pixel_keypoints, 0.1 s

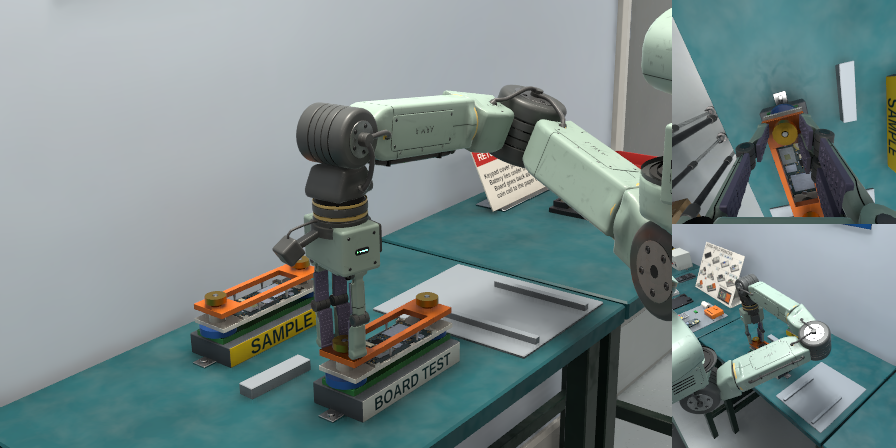R 11 133 1191, 4 94 33, -54 -26 80, 37. Base. Camera 616, -4 -94 -33

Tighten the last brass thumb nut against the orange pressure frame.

R504524500530670509486659492 B500500500
